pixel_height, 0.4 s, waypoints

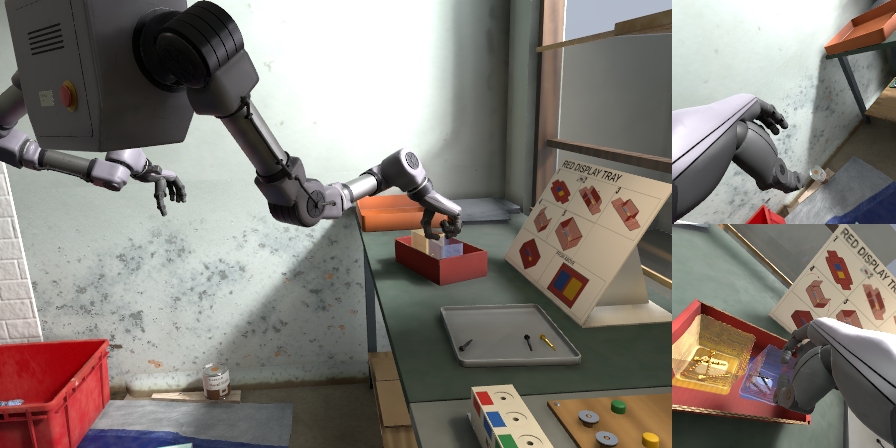R 247 363 1204, 0 100 0, 99 0 11, 6, tips 15 31 108, 22 61 110, 5 43 74, -11 40 65, -27 37 59. L -492 280 1434, 8 97 23, -31 24 -92, 70, tips 15 -4 124, 24 -89 125, 5 -89 125, -15 -90 122, -37 -90 109. Base. Camera 450, -1 25 97, 100 5 0

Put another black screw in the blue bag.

R449253099502540507501t500501500i500500500m500500500r500500500l500500500 L171204170500500500500t500499500i500500500m500500500r500500500l500500500 B500500500
